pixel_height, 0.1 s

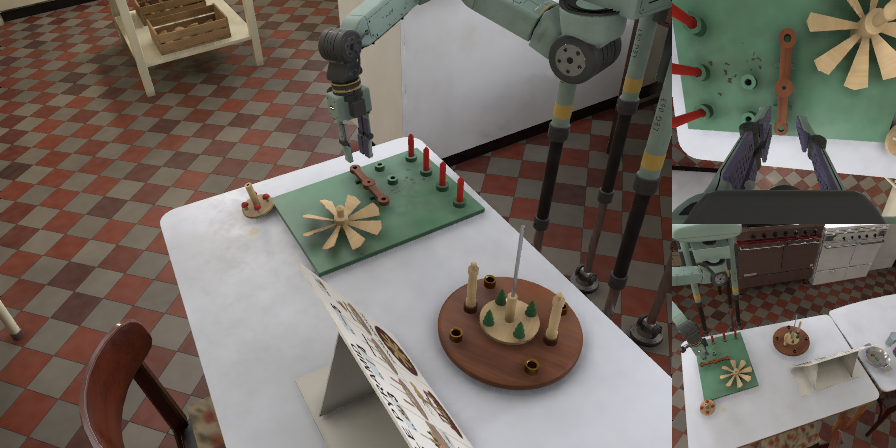R -22 750 1152, 7 99 -12, -88 0 -48, 32. Base. Camera 846, -6 64 77, 100 9 0

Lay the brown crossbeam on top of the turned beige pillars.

R358152089497508499500 B500500500
